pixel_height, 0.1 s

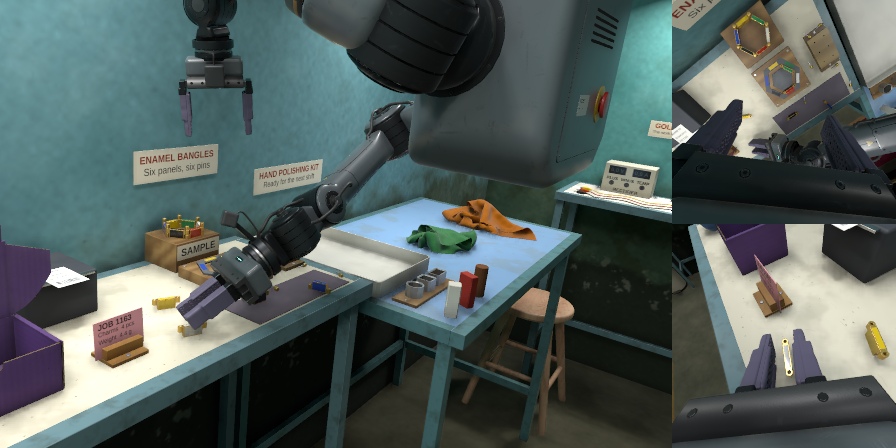R -185 399 812, -69 54 -47, -56 0 83, 24. L -198 143 1044, 8 99 12, 98 -10 18, 94. Base. Camera 436, 3 28 96, 100 -9 0

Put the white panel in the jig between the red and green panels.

R188319026500499500500 L218126293500500500500 B500500500
